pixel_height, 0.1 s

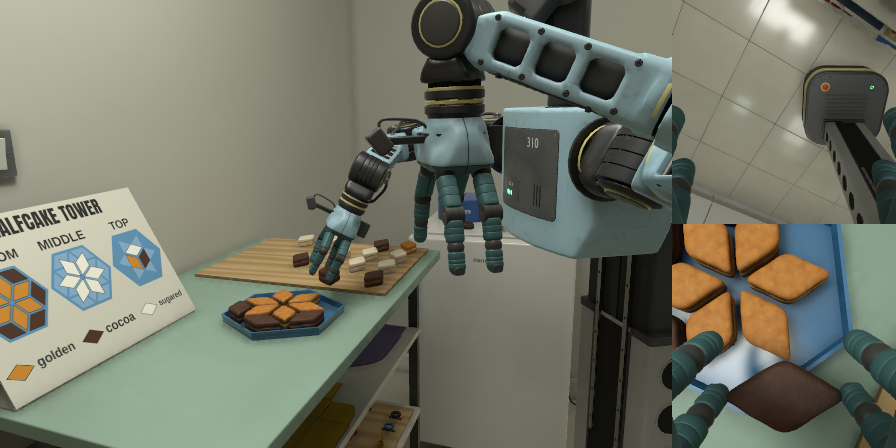R -42 327 1105, -47 88 -1, -4 -1 100, 70, tips 19 -43 131, 19 43 131, -19 44 131, -19 -44 131. L 120 148 565, 0 100 0, -12 0 99, 112, tips 19 66 131, 19 -66 131, -19 -66 131, -19 66 131. Base. Camera 419, -1 21 98, 100 4 0

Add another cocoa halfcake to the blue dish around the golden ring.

R318274082499492501501t500500500i500500500m500493500r500506500 L453243270500500500500 B500500500
